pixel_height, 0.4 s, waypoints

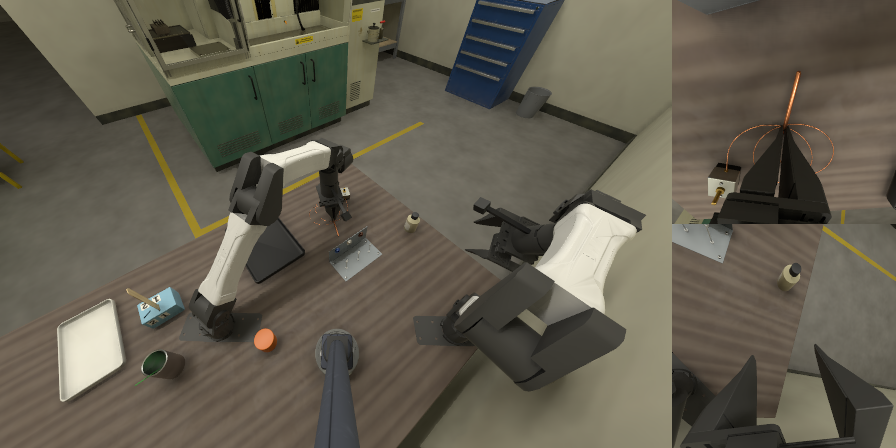R 347 476 325, -14 86 48, 39 -40 83, 75. L -9 624 500, 1 100 3, -97 2 -26, 4. Camera 638, 0 80 61, 100 0 0

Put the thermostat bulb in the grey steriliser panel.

R473235161500500500500 L333217016499493501496
